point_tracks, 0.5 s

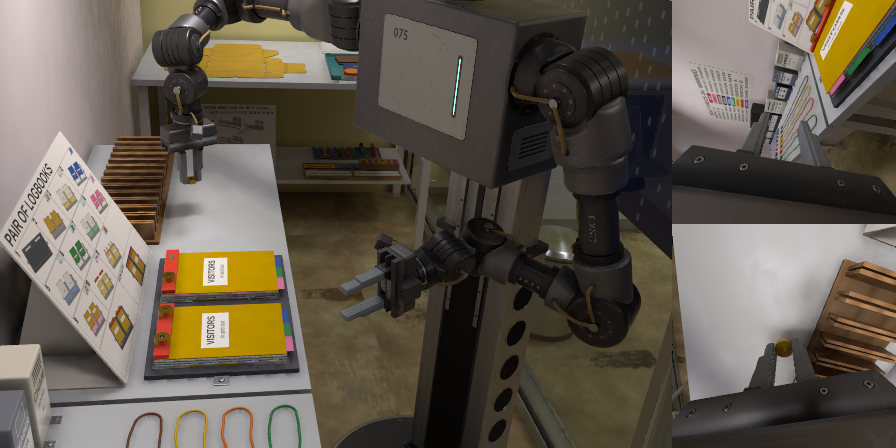R -321 -105 1640, -5 89 46, -81 23 -54, 22. L 21 123 1182, -82 31 -48, 3 86 50, 40. Base. Camera 1616, 5 -89 -46
0: (187.2, 123.8, 1.585)
1: (198.3, 173.6, 1.651)
2: (180.8, 177.4, 1.629)
10: (406.8, 274.3, 1.240)
11: (348.8, 315.4, 1.197)
12: (347.8, 284.9, 1.167)
base: (0.000, 0.000, 0.000)

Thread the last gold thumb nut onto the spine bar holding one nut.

0: (173.3, 145.7, 1.477)
1: (181.9, 197.7, 1.543)
2: (171.1, 202.9, 1.519)
10: (406.7, 274.4, 1.240)
11: (348.7, 315.5, 1.197)
12: (347.8, 284.9, 1.167)
